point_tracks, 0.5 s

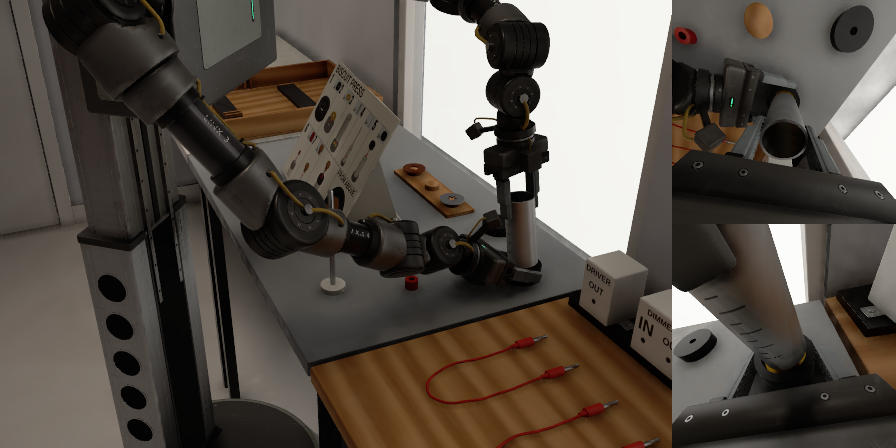R 342 79 1372, 84 16 53, 43 41 -80, 73. L 328 -32 1323, 15 90 40, 84 -33 43, 53. Base. Camera 748, -2 -88 -47
0: (471.4, 256.6, 1.309)
1: (503.9, 254.1, 1.409)
2: (535.3, 277.2, 1.335)
10: (514.5, 141.6, 1.275)
11: (533.2, 198.7, 1.338)
12: (503.2, 211.8, 1.307)
base: (0.000, 0.000, 0.000)

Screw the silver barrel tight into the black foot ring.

0: (471.4, 256.6, 1.309)
1: (505.5, 255.3, 1.405)
2: (533.5, 276.0, 1.339)
10: (520.2, 144.4, 1.273)
11: (532.0, 202.5, 1.338)
12: (506.1, 212.8, 1.310)
